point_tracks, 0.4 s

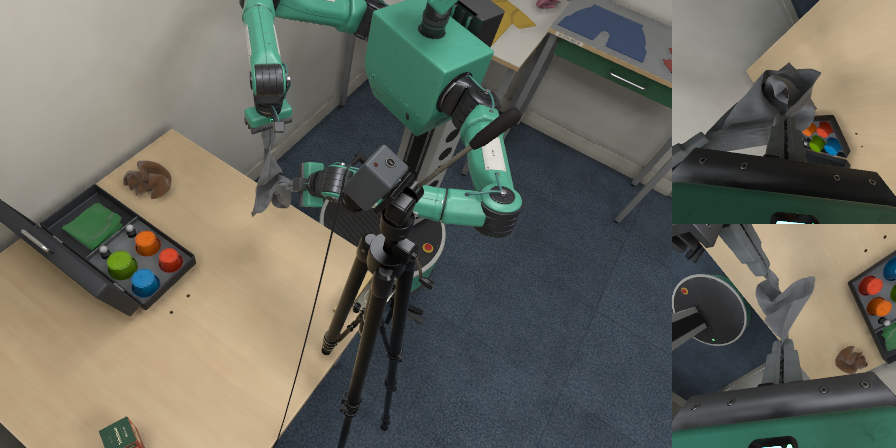R -178 -215 1367, -11 57 81, -86 36 -36, 2. L -121 -102 1390, -60 -3 80, -2 100 2, 2. Base. Camera 1418, 11 -58 -81
0: (267.5, 107.6, 1.269)
1: (271.3, 140.5, 1.371)
2: (263.7, 143.0, 1.363)
10: (315.7, 183.7, 1.295)
11: (290.0, 189.3, 1.391)
12: (290.1, 181.2, 1.390)
base: (0.000, 0.000, 0.000)

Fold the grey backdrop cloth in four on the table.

0: (269.1, 104.9, 1.283)
1: (272.5, 138.2, 1.384)
2: (265.5, 140.0, 1.377)
10: (307.9, 184.7, 1.282)
11: (286.0, 192.1, 1.384)
12: (286.8, 184.8, 1.385)
